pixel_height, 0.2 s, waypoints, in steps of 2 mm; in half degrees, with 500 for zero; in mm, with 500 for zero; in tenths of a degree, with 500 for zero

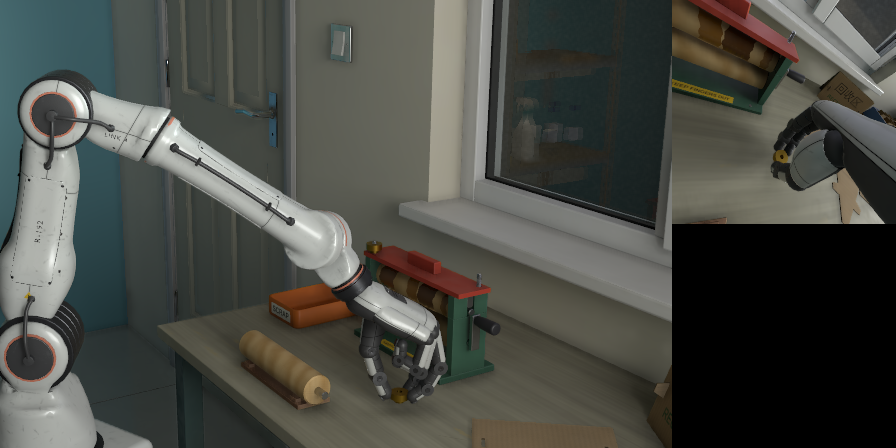R 105 688 1487, 0 100 1, 99 0 12, 19, tips 22 45 176, 33 85 178, 9 87 178, -14 61 80, -31 59 72. Base. Camera 1485, 0 27 96, 100 -1 0

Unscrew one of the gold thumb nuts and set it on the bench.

R398395392499500500485t501516496i499492497m500493497r500500500l501499500 B500500500
